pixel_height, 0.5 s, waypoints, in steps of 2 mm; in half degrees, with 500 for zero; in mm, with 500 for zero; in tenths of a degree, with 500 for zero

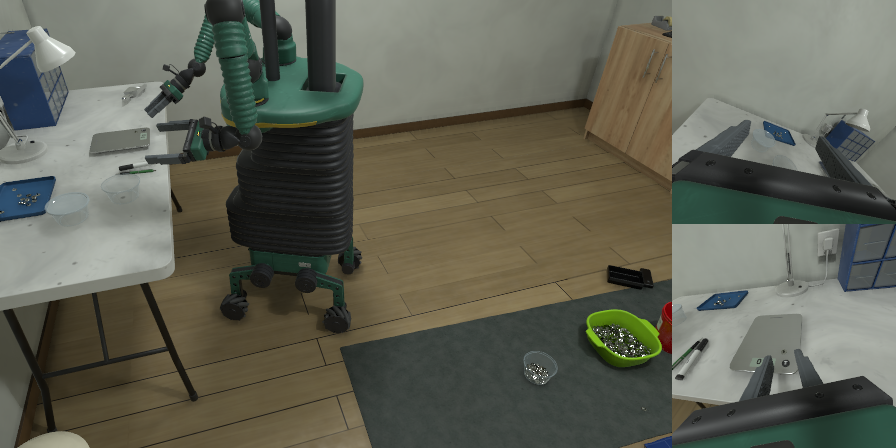R -754 799 1845, -72 54 -44, -54 -3 84, 36. L -493 610 1200, -99 11 8, 4 -32 94, 110. Base. Camera 1626, 0 59 80, 100 0 0

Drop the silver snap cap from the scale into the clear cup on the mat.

R136120401502493490500 L156142508500500500500
